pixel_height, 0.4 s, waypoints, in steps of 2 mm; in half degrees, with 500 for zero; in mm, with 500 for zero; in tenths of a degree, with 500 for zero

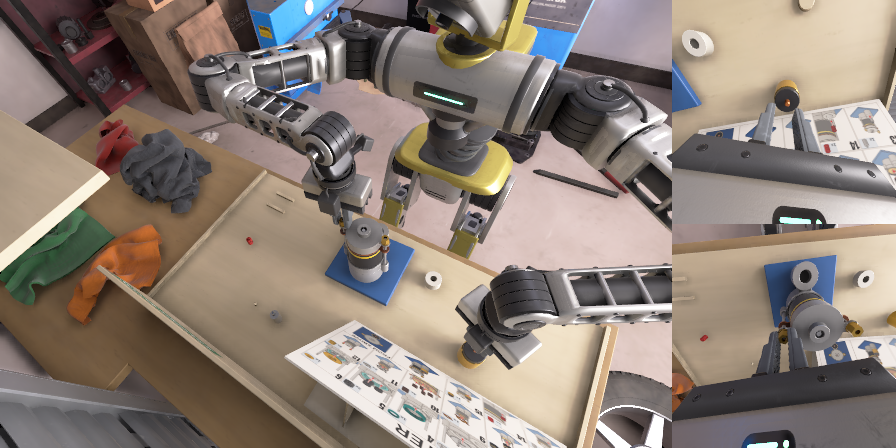R -48 549 369, 0 100 0, 91 0 -41, 12. L 182 629 150, 0 100 0, 54 0 -84, 25. Base. Camera 1586, -9 83 54, 99 11 0

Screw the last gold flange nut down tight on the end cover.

R342218518500502500515 L478341478
